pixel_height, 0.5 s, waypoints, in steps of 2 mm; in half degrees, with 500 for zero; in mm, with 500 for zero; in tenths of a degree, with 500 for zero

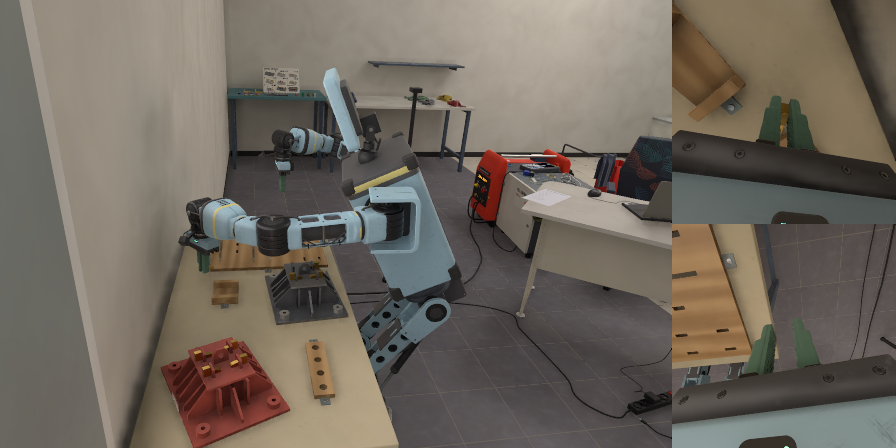R -194 666 1892, -1 100 -1, -25 1 97, 22. L -400 779 1374, -2 100 -1, -78 -1 63, 9. Base. Camera 1677, 2 40 92, 100 -5 0

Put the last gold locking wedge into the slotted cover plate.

R281187506 L252260477501550498491
